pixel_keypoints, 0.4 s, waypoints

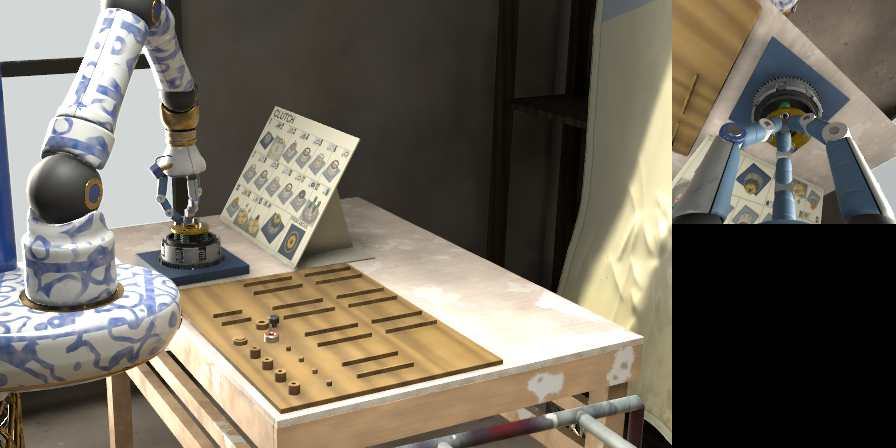R -304 -16 2098, 0 95 31, -57 -25 78, 8, tips 0 -11 146, 11 6 146, -11 6 146. Base. Camera 708, 1 -96 -29

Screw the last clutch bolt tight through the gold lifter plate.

R346404501351492502347489499t500506497i494495496m507497496 B500500500
